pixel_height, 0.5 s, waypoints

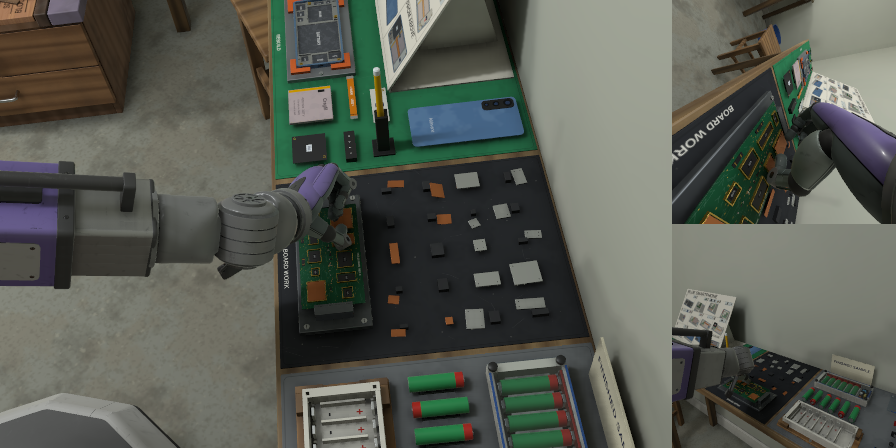R -74 881 649, 61 79 9, -11 -3 99, 7, tips 18 28 104, 18 67 105, 7 34 78, -8 30 71, -17 30 63. Base. Camera 908, -8 81 59, 99 10 0

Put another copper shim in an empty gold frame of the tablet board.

R346219026500500500502t500500499i500501500m500500500r499500500l501500501 B500500500
